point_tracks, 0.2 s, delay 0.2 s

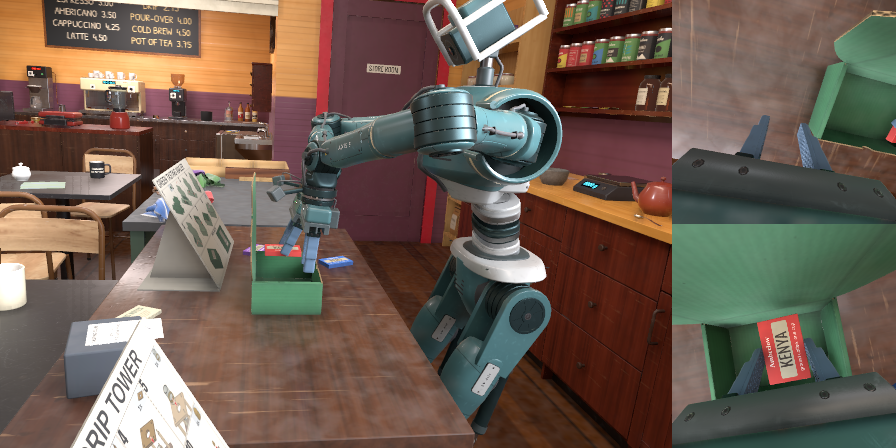R -122 52 1218, -46 87 17, -15 -27 95, 55. L -55 76 1005, -15 96 22, -13 -24 96, 40. Base. Camera 462, 6 -97 -24
0: (307.1, 200.8, 1.197)
1: (285.2, 249.6, 1.182)
2: (283.3, 240.0, 1.253)
10: (315.9, 202.2, 0.978)
11: (306.0, 256.5, 1.034)
12: (308.4, 266.2, 0.976)
base: (0.000, 0.000, 0.000)

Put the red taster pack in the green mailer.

0: (306.8, 201.8, 1.183)
1: (284.2, 251.0, 1.169)
2: (283.3, 241.7, 1.238)
10: (315.9, 202.3, 0.978)
11: (306.0, 256.6, 1.034)
12: (308.4, 266.3, 0.976)
